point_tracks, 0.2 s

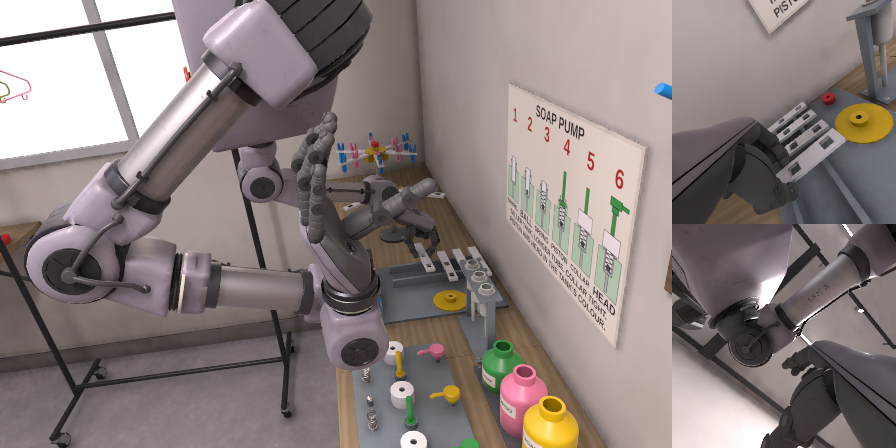R 40 -62 463, 55 -69 -47, -84 -45 -31, 96, tips 15 -12 123, 26 105 124, 5 106 125, -16 106 122, -40 102 103. L 235 77 1305, 14 88 45, -99 15 2, 17, tips 15 -30 124, 22 -63 125, 5 -62 126, -12 -42 56, -28 -40 51. Base. Camera 747, -14 -89 -44
0: (311.6, 242.5, 0.520)
1: (423.7, 187.2, 0.481)
2: (325.9, 127.8, 0.445)
3: (0.015, -0.012, 0.123)
4: (0.026, 0.105, 0.124)
5: (0.005, 0.106, 0.125)
6: (-0.016, 0.106, 0.122)
7: (-0.040, 0.102, 0.103)
10: (418.7, 212.0, 1.252)
11: (414.6, 252.5, 1.306)
12: (428.3, 250.5, 1.305)
13: (0.015, -0.030, 0.124)
14: (0.022, -0.063, 0.125)
15: (0.005, -0.062, 0.126)
16: (-0.012, -0.042, 0.056)
17: (-0.028, -0.040, 0.051)
base: (0.000, 0.000, 0.000)

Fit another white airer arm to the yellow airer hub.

0: (311.5, 242.4, 0.520)
1: (423.6, 187.2, 0.481)
2: (325.9, 127.9, 0.446)
10: (413.1, 197.0, 1.265)
11: (412.1, 237.5, 1.318)
12: (420.2, 236.4, 1.318)
13: (0.017, -0.045, 0.119)
14: (0.021, -0.055, 0.123)
15: (0.005, -0.055, 0.122)
17: (-0.027, -0.039, 0.051)
